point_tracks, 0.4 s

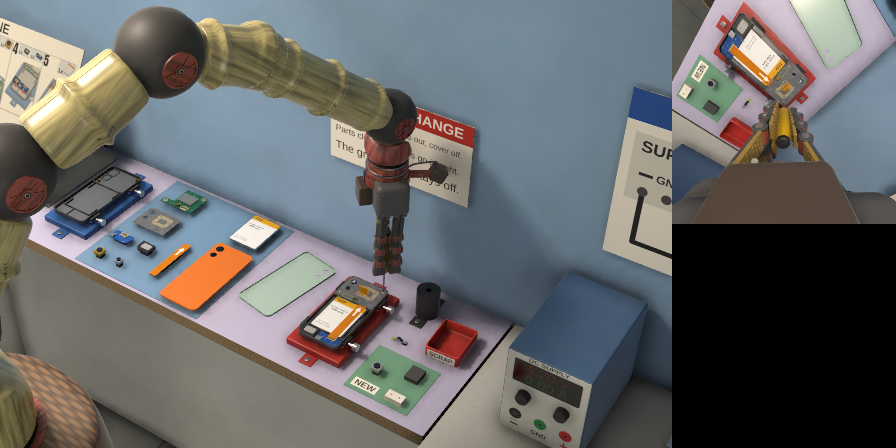R 79 56 1816, 0 77 64, -19 -62 76, 15. Camera 1280, 0 -78 -62
0: (385.7, 199.6, 1.739)
1: (386.2, 264.7, 1.802)
2: (381.5, 250.8, 1.829)

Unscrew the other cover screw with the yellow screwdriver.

0: (385.5, 198.4, 1.737)
1: (385.1, 260.4, 1.806)
2: (383.5, 252.2, 1.822)
